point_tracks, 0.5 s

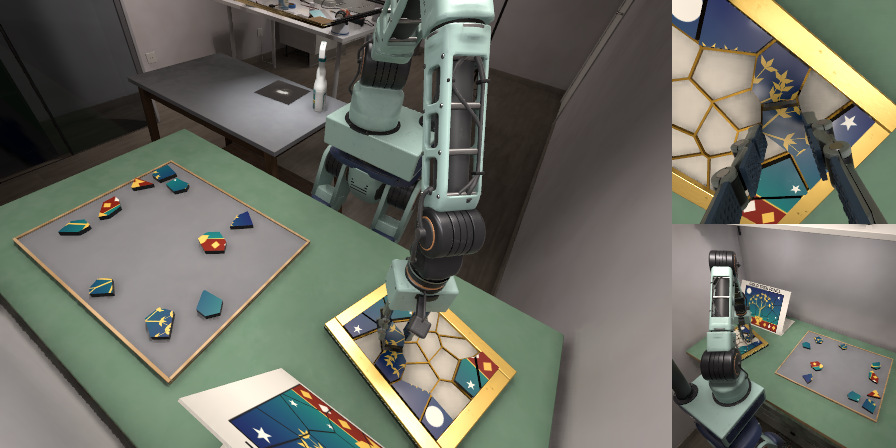R 117 205 610, -11 70 71, -99 -7 -9, 40. Base. Camera 628, 11 -70 -71
0: (412.9, 295.7, 0.525)
1: (410.5, 329.5, 0.613)
2: (380.1, 328.3, 0.608)
base: (0.000, 0.000, 0.000)

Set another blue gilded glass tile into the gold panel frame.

0: (414.2, 296.8, 0.525)
1: (410.3, 330.0, 0.612)
2: (382.7, 329.1, 0.608)
